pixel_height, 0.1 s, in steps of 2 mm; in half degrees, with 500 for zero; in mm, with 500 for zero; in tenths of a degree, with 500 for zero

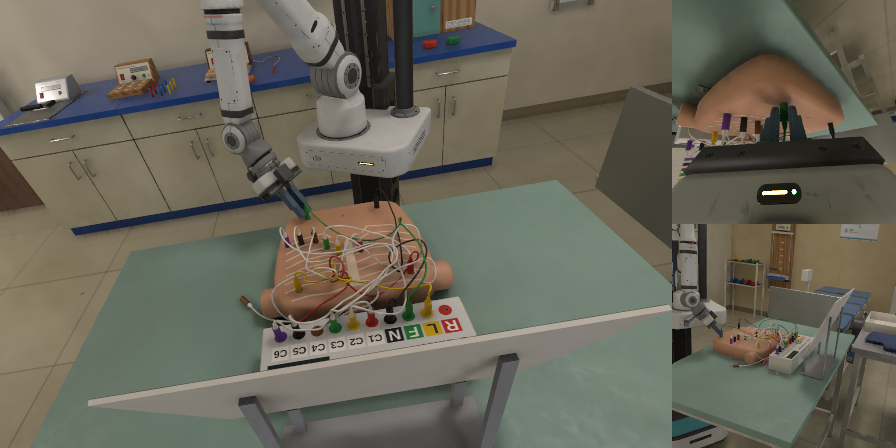R -151 511 715, 53 77 -36, 57 0 82, 12. Base. Camera 1374, -9 62 78, 99 14 0

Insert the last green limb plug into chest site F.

R302209432500500500512 B500500500
